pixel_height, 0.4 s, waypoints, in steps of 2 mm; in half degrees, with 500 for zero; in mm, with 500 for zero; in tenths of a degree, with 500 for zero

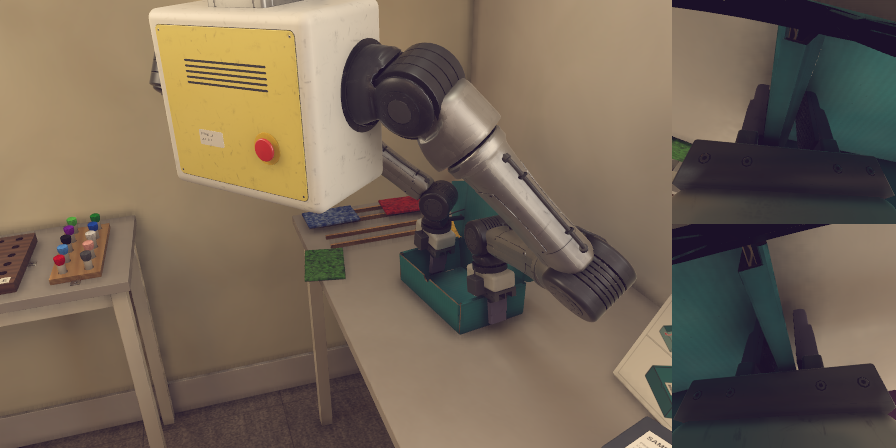R 285 739 1050, 7 99 -16, 40 -17 -90, 21. L 191 734 1267, -5 99 12, 40 13 -91, 31. Base. Camera 1565, -3 44 90, 100 6 0

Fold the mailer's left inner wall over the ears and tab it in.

R491314412500500500500 L430259416505500503486 B500500500
